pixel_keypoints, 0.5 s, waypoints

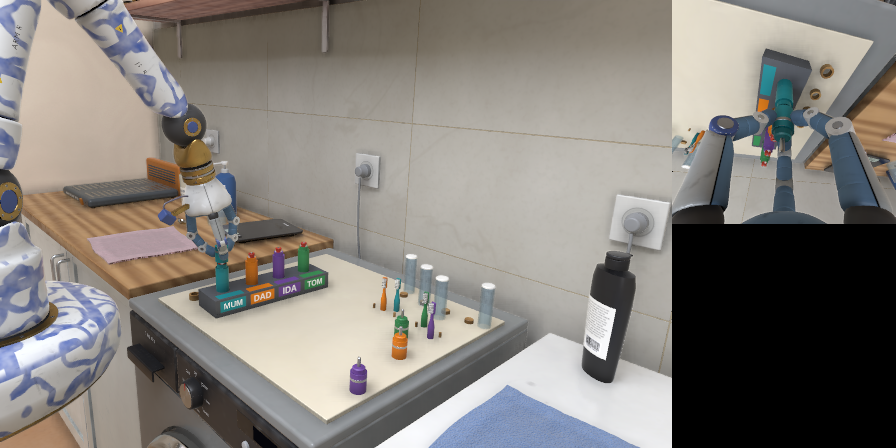R -224 50 988, 15 88 45, -42 -36 84, 18, tips 0 -18 145, 14 9 145, -15 9 145. Base. Camera 441, 3 -96 -26

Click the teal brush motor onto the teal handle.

R369463504388552501383539506t500530480i465479469m533478472 B500500500
